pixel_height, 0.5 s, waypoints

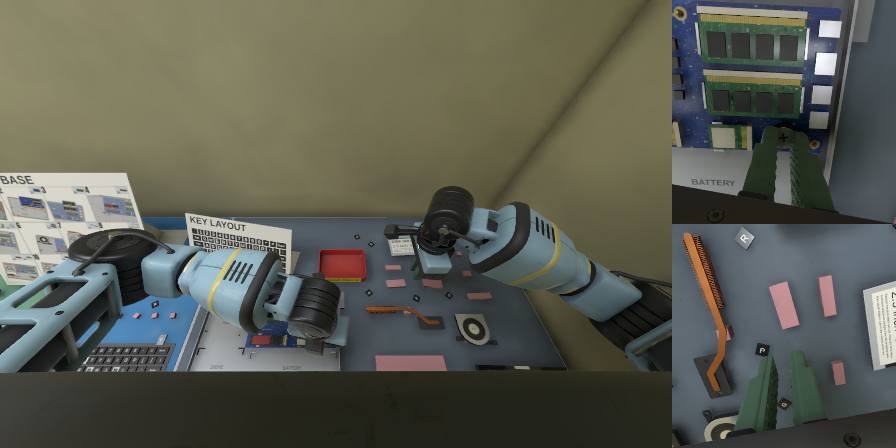R 195 495 262, 0 100 0, 0 0 100, 12. L -32 565 127, 0 100 0, 98 0 -18, 12. Base. Head 0 50. Camera 586, 0 77 64, 100 0 0

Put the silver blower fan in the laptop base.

R416270092500500500500 L320333066500500500500 B500500500 E500500
